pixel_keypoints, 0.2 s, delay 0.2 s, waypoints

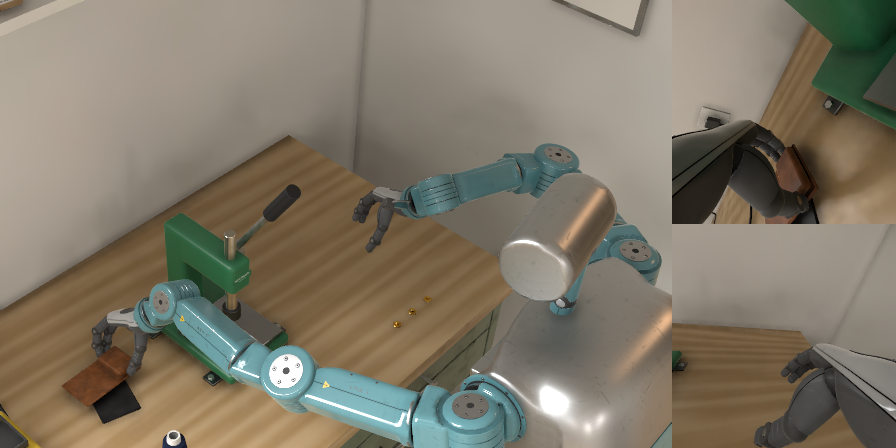R 58 14 2094, -49 72 49, -24 -65 72, 75, tips 15 2 124, 21 92 126, 4 92 125. L -409 254 1959, -28 88 39, 78 45 -44, 58, tips 14 -11 124, 20 -84 125, 4 -85 126. Camera 1541, 5 -75 -66

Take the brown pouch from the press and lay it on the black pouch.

R559443500535534499522485501i500501500m500500500 L296619501300718499267681502t500508500i500492500m500493500
